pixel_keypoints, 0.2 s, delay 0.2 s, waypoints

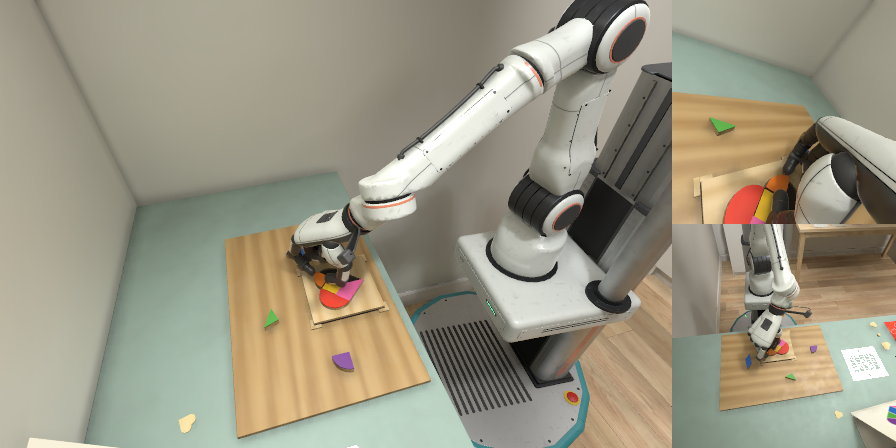R -34 118 809, 2 76 65, -86 -32 41, 14, tips 24 41 155, 25 89 157, 9 64 90, -14 60 80, -31 60 72. Base. Camera 649, -3 -75 -66

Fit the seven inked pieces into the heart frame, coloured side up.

R481519500492583499476573503t500499500i500501500m500500500r500500500l501499501 B500500500
